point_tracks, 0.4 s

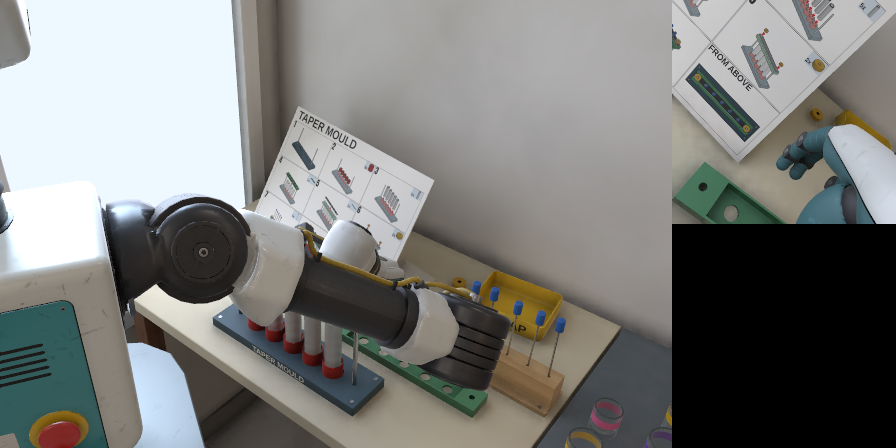R 59 142 1282, -4 82 58, 57 -45 68, 67, tips 15 6 125, 24 88 126, 6 88 126, -10 40 66, -22 39 60. Base. Camera 1729, 1 -83 -56
0: (372.0, 248.9, 1.213)
1: (353.9, 314.7, 1.253)
2: (380.2, 289.1, 1.312)
3: (0.015, 0.006, 0.125)
4: (0.024, 0.088, 0.126)
5: (0.006, 0.088, 0.126)
6: (-0.010, 0.040, 0.066)
7: (-0.022, 0.039, 0.060)
base: (0.000, 0.000, 0.000)

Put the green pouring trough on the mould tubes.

0: (408.8, 288.1, 1.208)
1: (384.1, 350.9, 1.249)
2: (412.0, 326.1, 1.307)
6: (-0.010, 0.040, 0.065)
